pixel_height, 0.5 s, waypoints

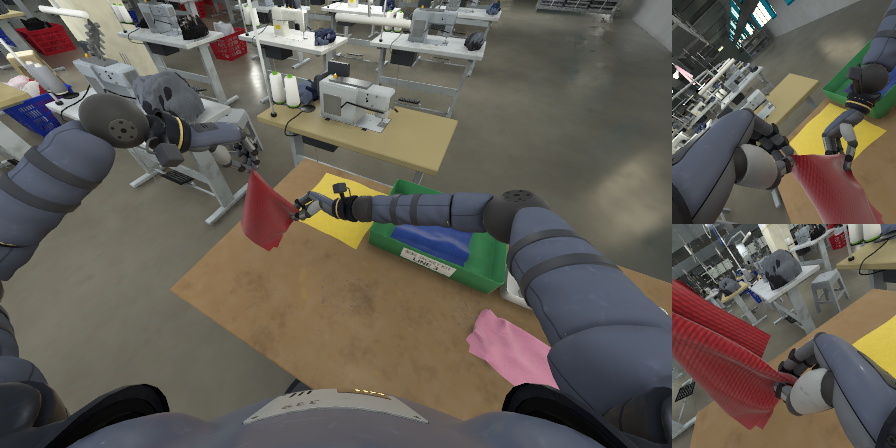R -128 514 433, -85 43 -30, -33 0 94, 0, tips 16 43 122, 21 57 125, 4 53 124, -12 50 122, -27 52 109. L -199 325 416, 20 96 19, -68 28 -68, 0, tips 15 -45 122, 21 -58 125, 4 -56 123, -12 -55 122, -28 -57 109. Base. Head 0 52. Camera 666, 0 79 61, 100 0 0

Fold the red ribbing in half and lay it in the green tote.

R304211157507505488500t501512495i500489496m500497499r500500500l500500500 L253167335499490500500t501489495i500509497m500502499r500499500l500499500 B500500500
